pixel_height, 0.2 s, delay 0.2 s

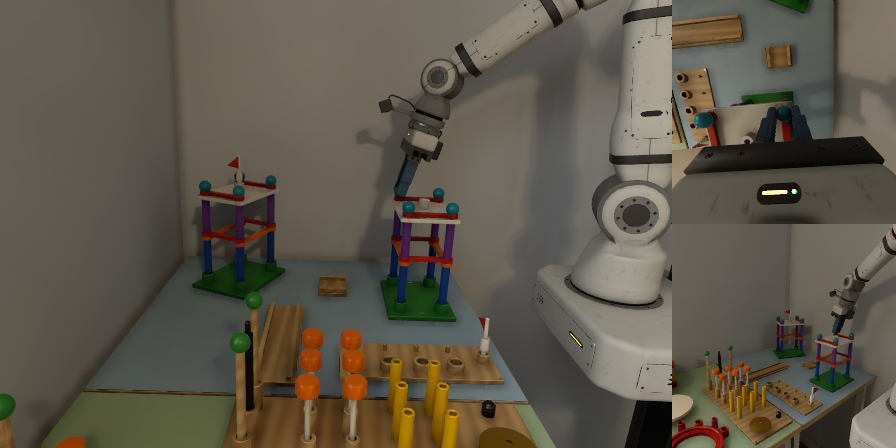R 142 217 979, -28 96 0, 0 0 100, 21. Camera 433, 1 29 96, 100 -4 0

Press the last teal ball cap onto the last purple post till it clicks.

R400192207500500500479
